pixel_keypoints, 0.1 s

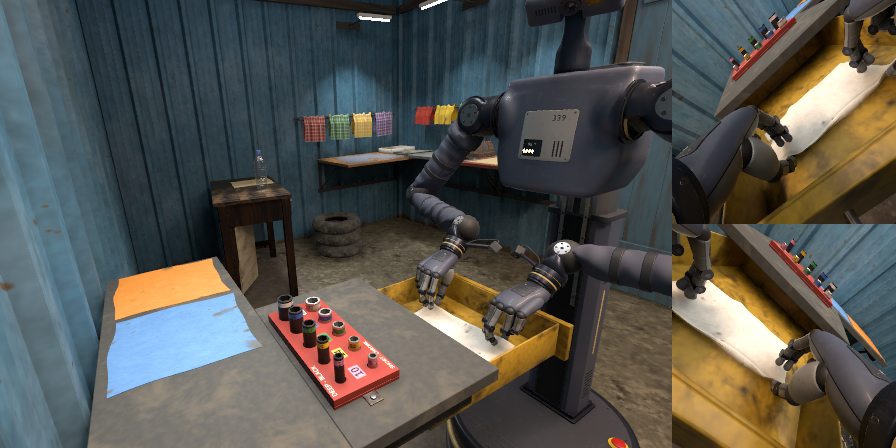R 252 203 925, -16 97 16, -77 -2 -64, 23, tips 15 28 125, 24 66 126, 6 66 125, -10 40 66, -21 39 60. L 355 245 775, -17 96 23, 92 7 38, 23, tips 15 -28 124, 23 -65 125, 6 -66 125, -10 -40 66, -22 -40 59. Base. Camera 1207, -5 -95 -29

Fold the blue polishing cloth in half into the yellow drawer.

R605547497601611501590615496t500500500i500501500m500501500r500500499l501500499 L676590497668663499655666502t500500500i500500500m500500500r500500500l500500499 B500500500
